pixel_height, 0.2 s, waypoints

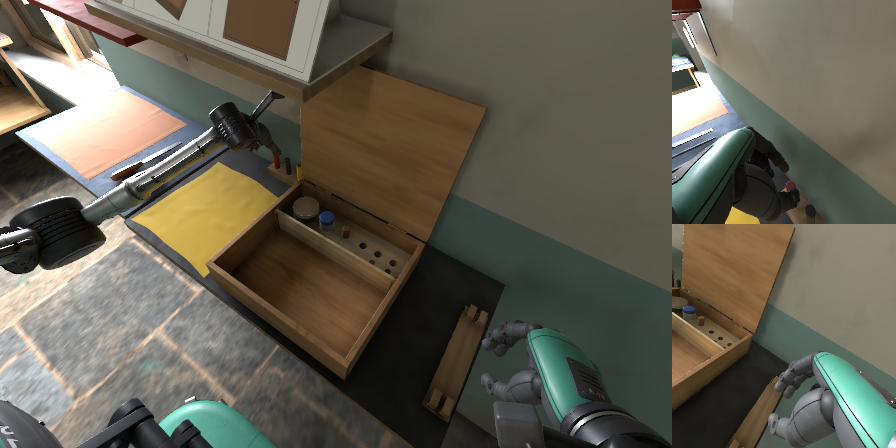R 208 413 110, -17 96 24, 42 -15 90, 26, tips 15 26 124, 24 67 126, 7 67 125, -10 40 66, -21 39 59. L -141 480 619, 39 86 32, 58 4 -82, 12, tips 15 -27 125, 15 -65 125, 7 -44 74, -10 -40 66, -21 -39 60. Base. Camera 566, 2 78 62, 100 -3 0

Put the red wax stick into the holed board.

R493362154500500500501t500500500i500500500m500500500r500500500l500500500 L272145087500500500500t500500499i500500500m499500500r500499500l501500500 B500500500
